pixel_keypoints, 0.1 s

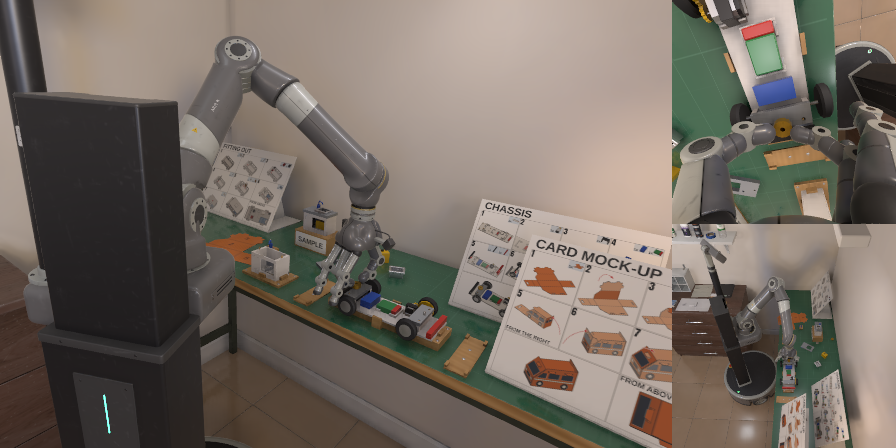R 50 149 1031, -7 94 33, -78 15 -61, 17, tips 0 -23 158, 30 95 177, 0 18 161, -30 96 176. Base. Camera 539, 7 -94 -33

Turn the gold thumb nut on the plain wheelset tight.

R523520501522587492514587509t500516491i500500500m500475484r500500500 B500500500
